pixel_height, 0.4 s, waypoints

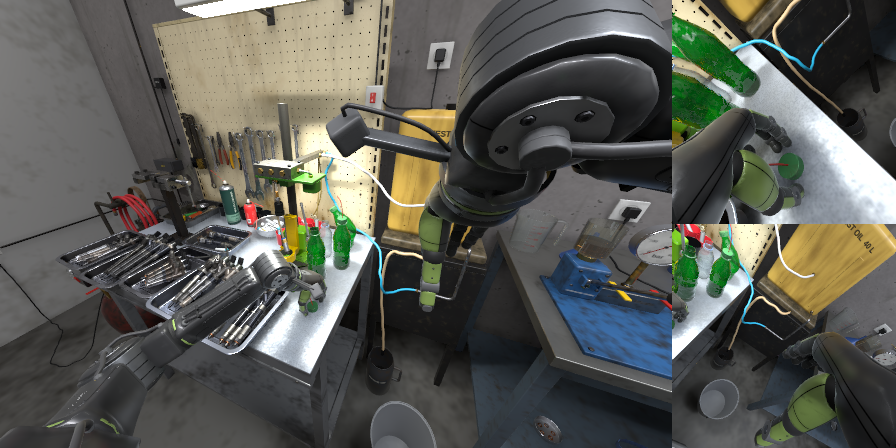R 120 187 226, 0 100 0, 38 0 93, 92, tips 15 -6 125, 21 101 126, 4 101 125, -12 103 122, -28 101 104. L -67 506 455, 0 100 0, -53 0 -85, 46, tips 15 -16 124, 24 -77 125, 7 -78 125, -10 -40 66, -22 -39 60. Camera 521, 0 47 88, 100 0 0

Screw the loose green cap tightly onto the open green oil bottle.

R429268334500500500503t500497500i500500500m500501500r500500500l500500500 L311305009500501500501t500500500i501499501m499501501r500500500l501500500
